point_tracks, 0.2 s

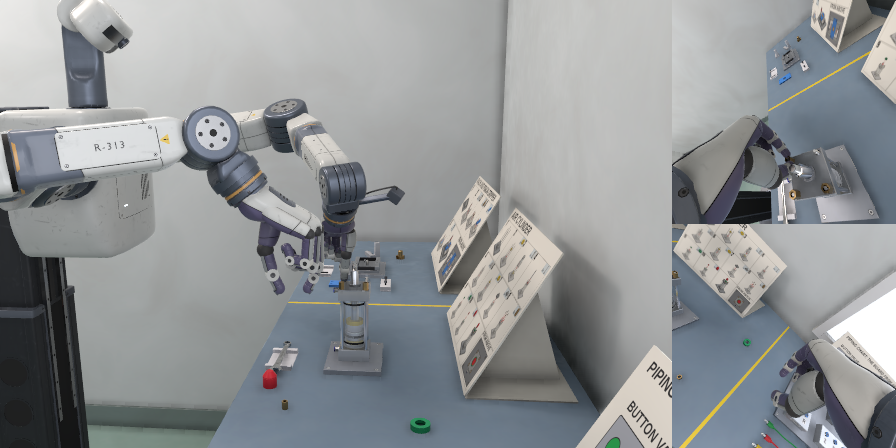R -56 80 817, 1 98 21, 100 -2 8, 12, tips 15 28 124, 16 66 126, 7 44 74, -10 40 66, -22 39 60. L 14 98 1217, 0 98 20, 12 20 -97, 0, tips 15 -36 124, 16 -56 125, 6 -44 72, -10 -41 63, -21 -39 57. Base. Camera 517, -1 -98 -20
0: (290.9, 194.4, 0.793)
1: (280.8, 283.3, 0.816)
2: (304.7, 282.5, 0.819)
3: (0.015, 0.028, 0.124)
4: (0.016, 0.066, 0.126)
5: (0.007, 0.044, 0.074)
6: (-0.010, 0.040, 0.066)
7: (-0.022, 0.039, 0.060)
10: (342.0, 213.0, 1.193)
11: (342.9, 273.6, 1.207)
12: (341.5, 270.8, 1.227)
13: (0.015, -0.036, 0.124)
14: (0.016, -0.056, 0.125)
15: (0.006, -0.044, 0.072)
16: (-0.010, -0.041, 0.063)
17: (-0.021, -0.039, 0.057)
base: (0.000, 0.000, 0.000)

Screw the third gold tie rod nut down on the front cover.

0: (290.8, 194.5, 0.793)
1: (280.7, 283.5, 0.816)
2: (304.6, 282.7, 0.819)
4: (0.015, 0.066, 0.126)
5: (0.006, 0.043, 0.073)
7: (-0.021, 0.039, 0.060)
10: (341.7, 212.5, 1.193)
11: (340.9, 273.1, 1.207)
12: (343.5, 270.4, 1.226)
13: (0.016, -0.045, 0.120)
14: (0.018, -0.046, 0.121)
15: (0.007, -0.044, 0.069)
16: (-0.010, -0.041, 0.060)
17: (-0.020, -0.039, 0.055)
